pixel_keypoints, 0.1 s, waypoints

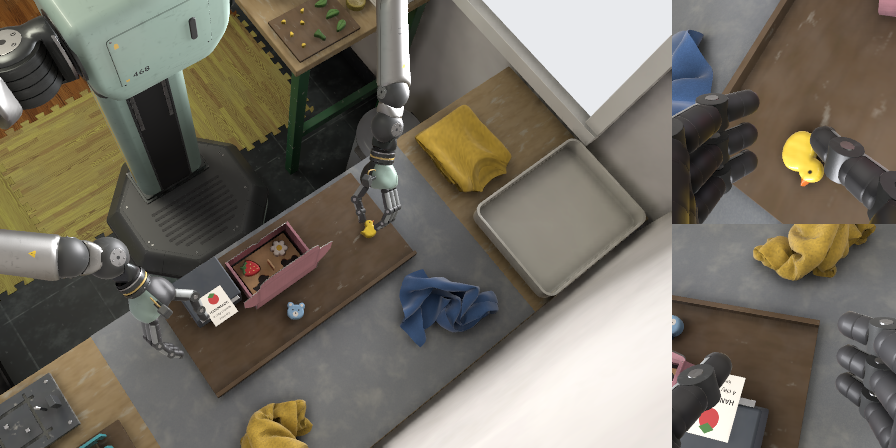R -303 219 1247, 49 67 56, -61 72 -33, 70, tips 0 -44 145, 23 43 147, 0 43 146, -23 43 147. L 90 -11 1520, -13 94 32, -87 -26 42, 34, tips 0 27 145, 23 -25 147, 0 -25 146, -23 -25 147. Base. Camera 1484, 11 -34 -93

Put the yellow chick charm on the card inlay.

R314605500368631501336685500t500500500i500500500m500500500r500500500 L542422501527489499544496502t500500499i500500500m500500500r500500500 B500500500
